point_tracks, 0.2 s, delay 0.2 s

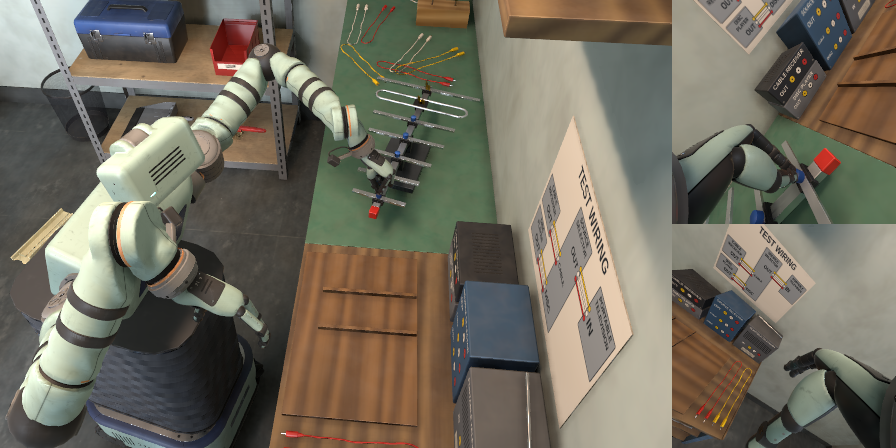R -144 140 779, 0 65 76, 95 23 -20, 81, tips 13 -10 103, 18 89 104, 3 90 105. L 108 -83 1403, 1 65 76, -94 -26 24, 0, tips 12 -35 104, 14 -42 105, 5 -36 59. Base. Camera 1134, -1 -65 -76
0: (215.5, 274.2, 0.688)
1: (196.7, 315.3, 0.789)
2: (263.6, 335.1, 0.769)
3: (0.013, -0.010, 0.103)
4: (0.018, 0.089, 0.104)
5: (0.003, 0.090, 0.105)
10: (381.1, 153.2, 1.312)
11: (374.7, 188.3, 1.406)
12: (382.4, 190.3, 1.401)
13: (0.012, -0.035, 0.104)
14: (0.014, -0.042, 0.105)
15: (0.005, -0.036, 0.059)
base: (0.000, 0.000, 0.000)

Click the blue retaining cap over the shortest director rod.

0: (216.5, 273.2, 0.689)
1: (197.5, 314.5, 0.790)
2: (264.5, 334.3, 0.769)
10: (374.5, 146.0, 1.300)
11: (368.1, 182.1, 1.393)
12: (375.9, 184.1, 1.388)
13: (0.013, -0.036, 0.104)
14: (0.014, -0.041, 0.105)
